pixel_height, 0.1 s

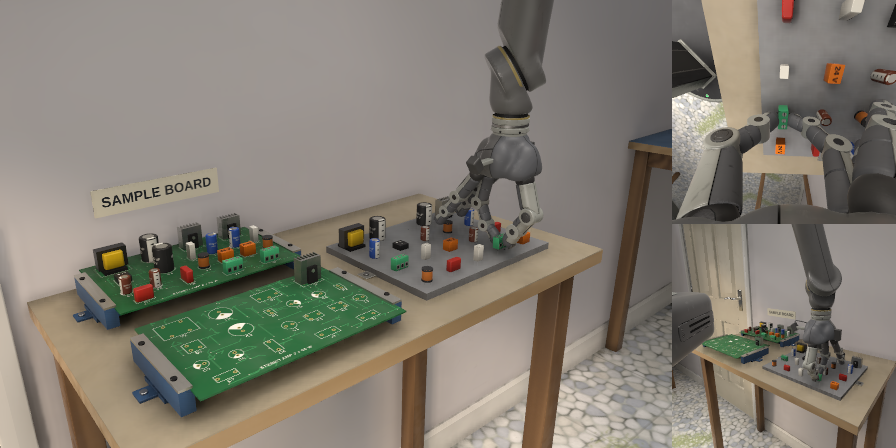R 281 371 963, 0 100 0, -62 0 79, 8, tips 0 -18 175, 30 114 166, 0 13 178, -30 116 164. Base. Camera 404, -1 34 94, 100 2 0

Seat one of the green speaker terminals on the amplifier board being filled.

R496216067500500500492t500508497i500495503m500488495r500492505 B500500500
